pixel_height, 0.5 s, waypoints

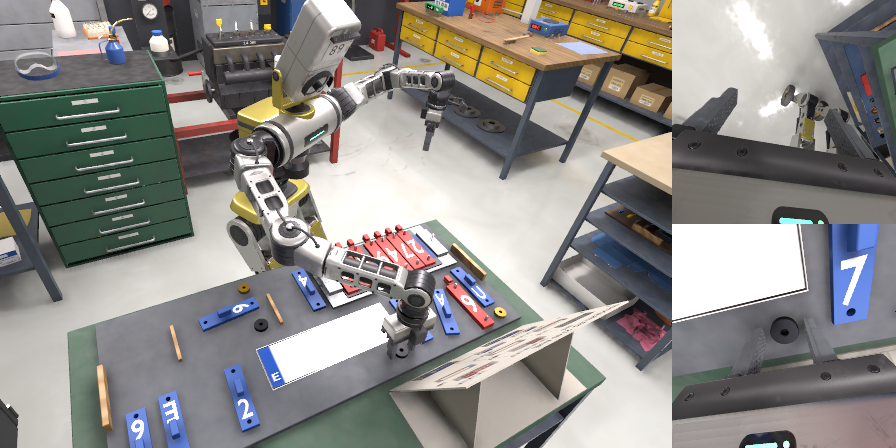R 212 832 570, 0 100 0, 89 0 46, 48. L 373 675 1319, 0 100 0, -32 0 -95, 110. Base. Camera 860, 4 63 77, 100 -7 0

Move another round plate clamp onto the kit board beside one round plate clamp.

R400349024500500500460 L428139184 B500500500
